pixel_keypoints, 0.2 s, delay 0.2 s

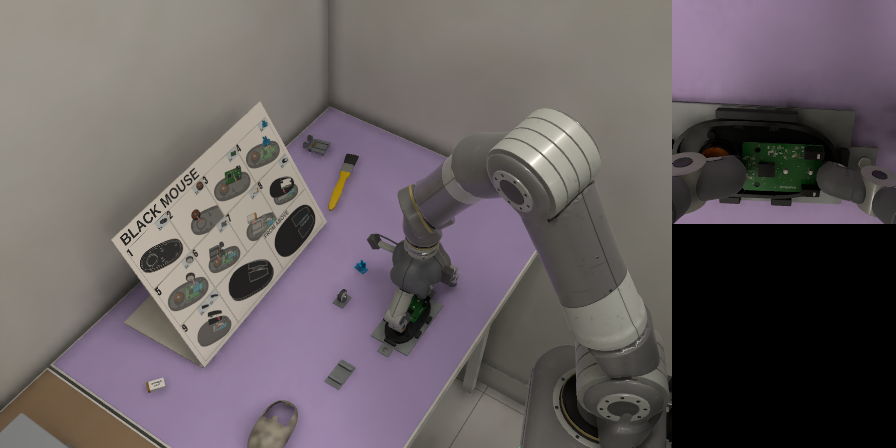R 147 158 1481, 0 67 74, 56 -61 56, 45, tips 0 -37 158, 30 100 173, 0 32 160, -30 100 173. Base. Camera 1220, 0 -68 -74

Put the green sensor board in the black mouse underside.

R581565502569638505582611500t500503499i500500500m500495498r500500500 B500500500
